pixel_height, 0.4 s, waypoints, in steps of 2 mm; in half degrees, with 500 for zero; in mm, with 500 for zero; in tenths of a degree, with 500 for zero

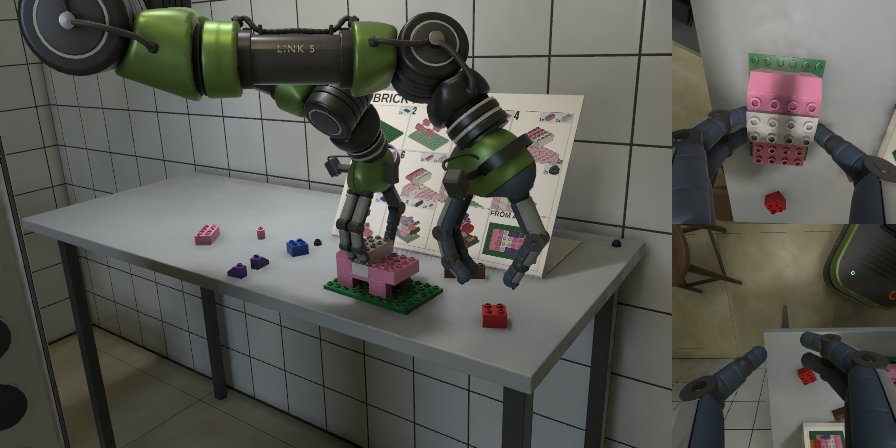R 152 265 624, 0 100 -1, -83 1 56, 33, tips 0 -26 146, 12 24 147, -12 24 147. L 41 325 886, -2 100 0, 67 1 75, 57, tips 0 35 144, 12 -40 146, -12 -39 146. Base. Camera 1138, -2 31 95, 100 6 0

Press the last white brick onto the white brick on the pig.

R488269436500500500501t500500500i500500500m500500500 L373251400500500500486t500475493i500522496m500522496 B500500500
